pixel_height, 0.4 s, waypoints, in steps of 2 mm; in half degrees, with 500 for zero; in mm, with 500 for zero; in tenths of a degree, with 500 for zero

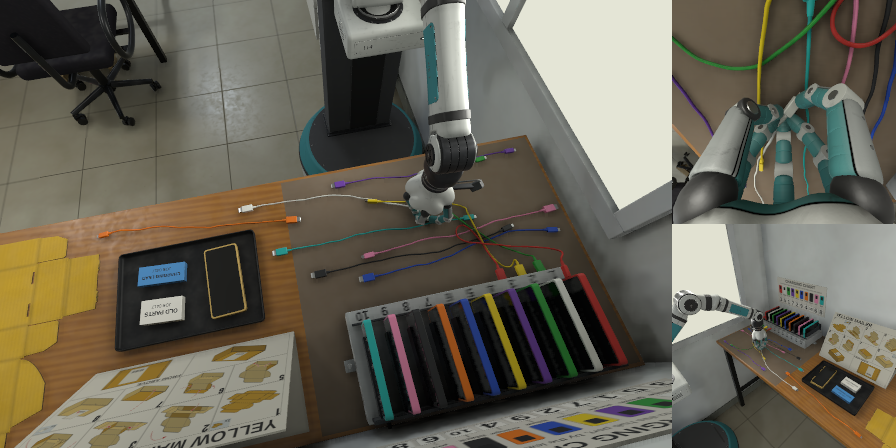R 189 761 352, -1 100 1, -77 -1 -64, 3, tips 0 -14 145, 33 -10 144, 8 6 147, -3 3 150, -8 -5 148. Base. Camera 1599, -2 92 39, 100 2 0

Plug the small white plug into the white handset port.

R419208424497500494497t500506497i492502498m490490492r510488492l513506491 B500500500
